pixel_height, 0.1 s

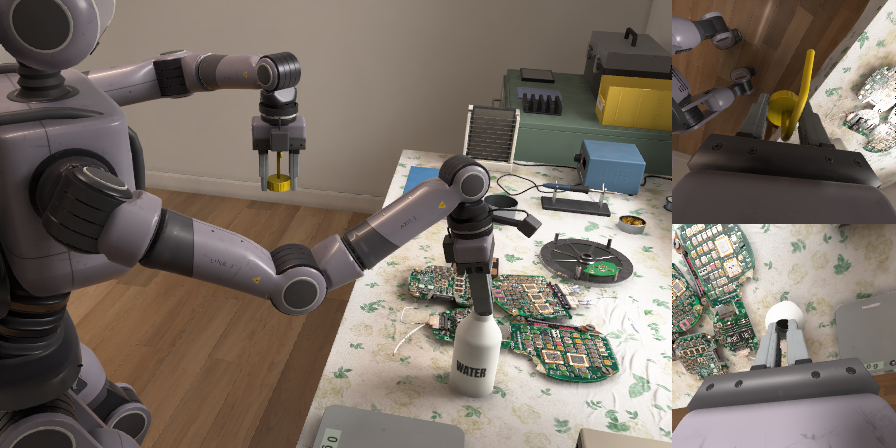R 250 571 862, 25 97 -8, -28 0 -96, 14. L -94 487 1118, -1 100 0, 99 1 12, 43. Camera 743, 1 46 89, 100 -3 0

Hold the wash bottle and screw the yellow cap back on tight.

R477297174497502492531 L278181256500500500490
